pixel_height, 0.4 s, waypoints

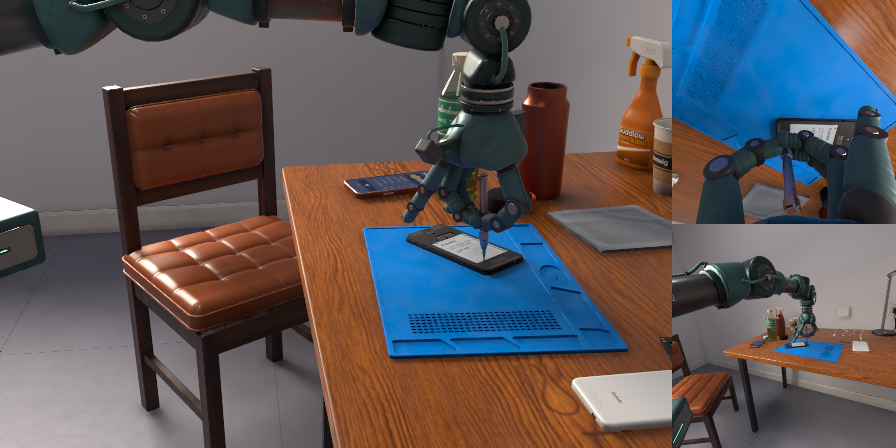R 174 338 842, 3 100 3, -66 0 75, 0, tips 0 -11 129, 35 89 140, 12 0 127, -12 12 133, -35 78 145. Camera 404, 0 37 93, 100 1 0

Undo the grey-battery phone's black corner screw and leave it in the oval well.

R479224067505596502501t500513492i500500500m500497498r500482488l500500500
